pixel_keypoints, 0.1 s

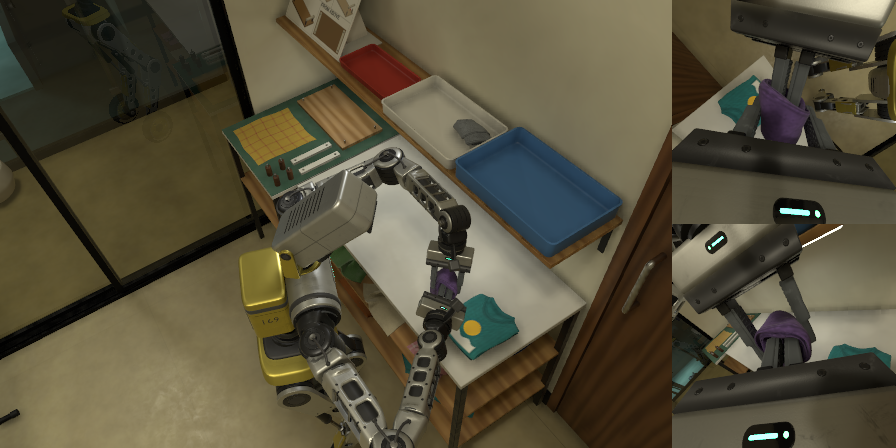R 291 155 1461, 31 -63 71, 93 36 -10, 4. L 287 161 1464, 1 83 56, -95 -18 27, 54. Base. Camera 2331, -11 -64 -76

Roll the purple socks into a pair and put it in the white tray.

R601638500606585500613589500 L613535500595586499620594501 B500500500
